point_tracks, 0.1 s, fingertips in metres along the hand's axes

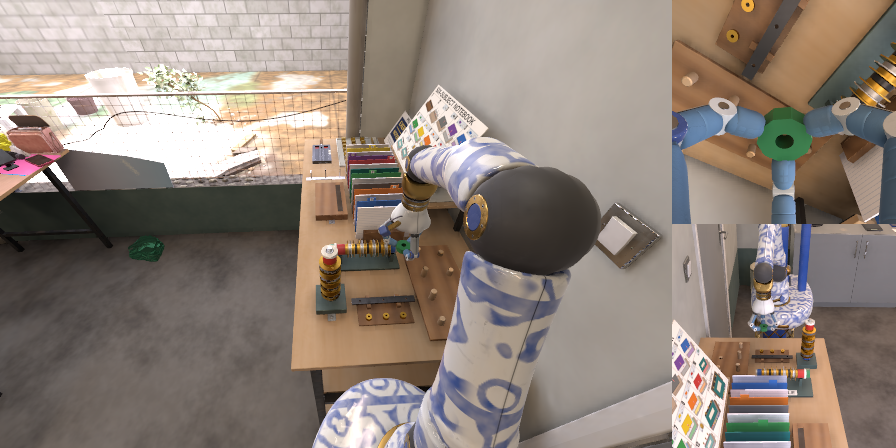R 178 64 713, 0 73 68, -13 -67 73, 31, tips 0 -23 131, 21 12 132, -21 12 132. Base. Camera 735, 0 -74 -68
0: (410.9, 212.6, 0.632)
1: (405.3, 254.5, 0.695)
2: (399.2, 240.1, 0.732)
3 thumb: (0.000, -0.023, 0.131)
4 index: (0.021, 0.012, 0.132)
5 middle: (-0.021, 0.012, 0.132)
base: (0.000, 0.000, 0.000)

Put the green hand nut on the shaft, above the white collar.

0: (394.4, 206.9, 0.611)
1: (390.1, 248.2, 0.680)
2: (384.0, 238.2, 0.706)
3 thumb: (0.000, -0.016, 0.127)
4 index: (0.008, 0.006, 0.124)
5 middle: (-0.009, 0.005, 0.125)
